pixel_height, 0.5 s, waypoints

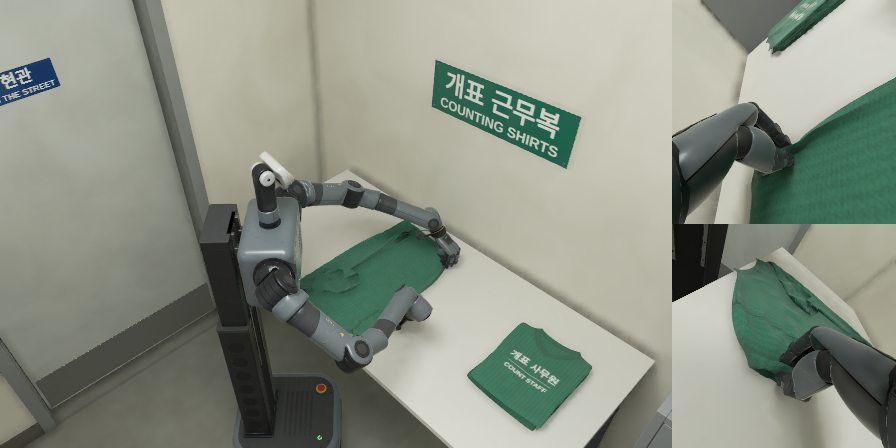R 153 1646 1308, -2 100 0, -55 -1 84, 0, tips 19 45 120, 25 61 124, 6 61 124, -13 56 121. L 396 1650 1629, 0 100 1, -78 -1 62, 0, tips 16 -37 124, 24 -53 125, 6 -52 126, -13 -48 121. Base. Camera 1668, -2 65 76, 100 4 0

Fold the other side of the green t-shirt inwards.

R390311086500500500500t502518492i499484494m500492497r500499500 L444257048500500500501t505465484i499519491m500513493r500500500 B500500500
